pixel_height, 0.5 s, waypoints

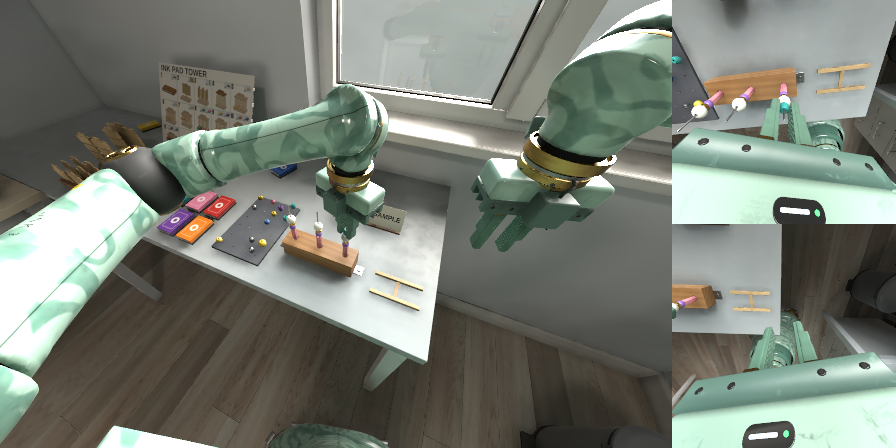R 230 263 204, -1 100 0, 99 1 -14, 26. L 21 337 288, 0 100 1, 73 0 -68, 13. Base. Camera 476, 0 74 67, 100 0 0

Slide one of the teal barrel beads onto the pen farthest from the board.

R490239212 L346229138500500500515 B500500500
